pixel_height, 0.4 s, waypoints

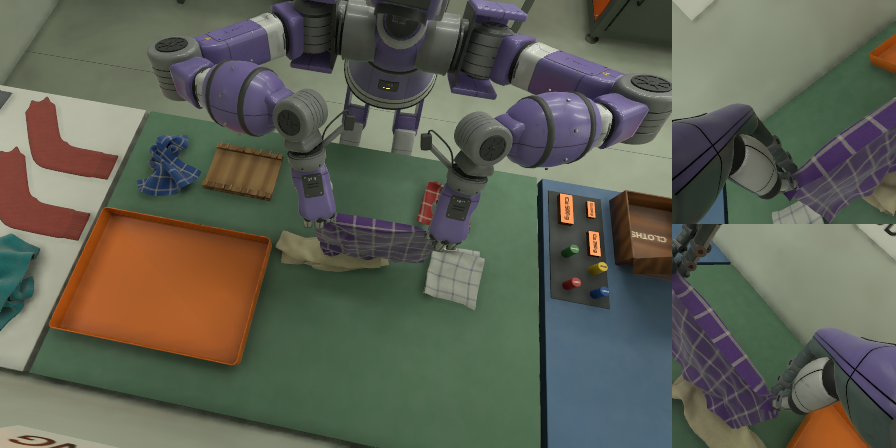R -14 695 304, -1 100 7, 19 7 -98, 0, tips 15 42 125, 21 53 126, 4 47 125, -13 47 122. L 203 694 263, 2 100 7, 23 -7 97, 0, tips 15 -37 125, 22 -50 126, 4 -51 126, -13 -47 122. Base. Camera 971, 2 93 38, 100 -2 0

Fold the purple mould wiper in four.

R317230260499500500500t502511496i499493498m500497499 L426249260499500501500t501488496i499507497m500504498r500499500 B500500500
